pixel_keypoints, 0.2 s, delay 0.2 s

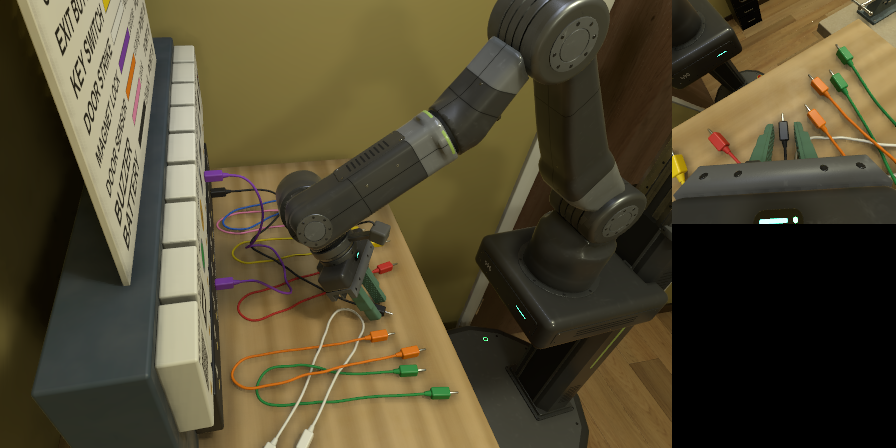R 65 133 779, 50 74 46, -29 64 -72, 28. Camera 643, 7 -73 -68

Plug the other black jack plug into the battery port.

R503540500539611487537625513
